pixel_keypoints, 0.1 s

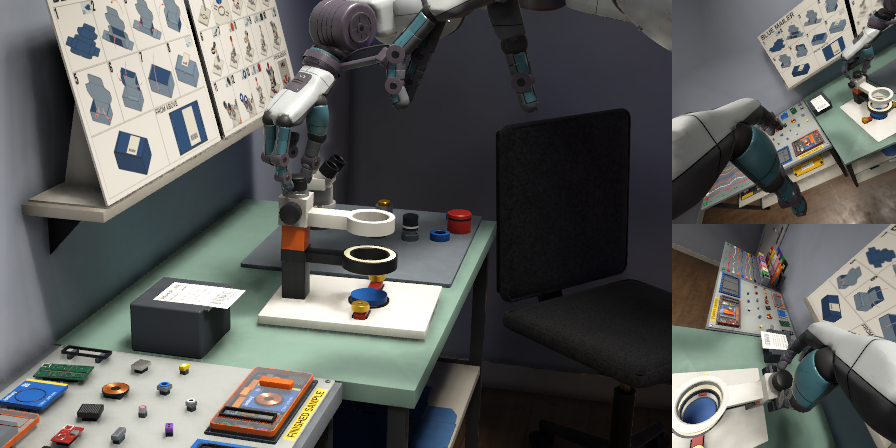R -63 -75 1748, -1 95 30, -74 19 -65, 19, tips 12 31 153, 33 85 155, 9 56 87. L 148 -148 1282, -1 95 30, 98 8 -21, 119, tips 22 14 152, 30 -130 154, 6 -130 154. Base. Camera 662, 1 -96 -30

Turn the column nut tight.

R459314500466425497454429503t488511500i511490500m500500500 B500500500
